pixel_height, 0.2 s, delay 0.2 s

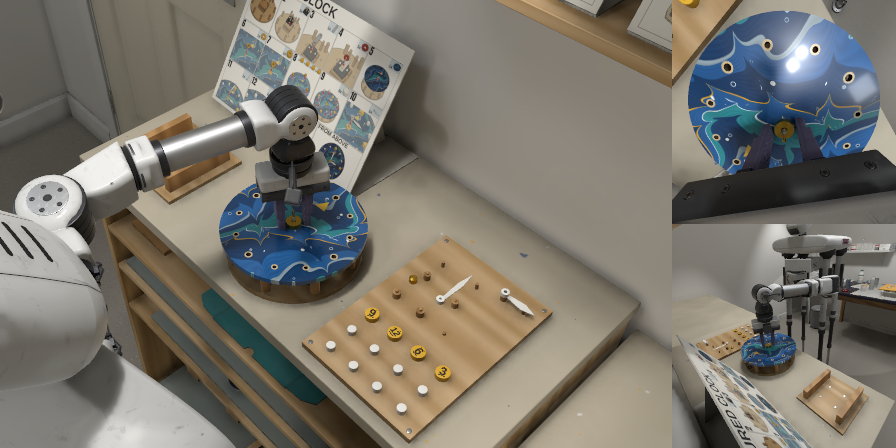R -56 953 941, 0 100 0, -96 0 -28, 32. Base. Camera 1020, 1 72 70, 100 -2 0

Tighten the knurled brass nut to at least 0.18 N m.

R293218067500500500481 B500500500
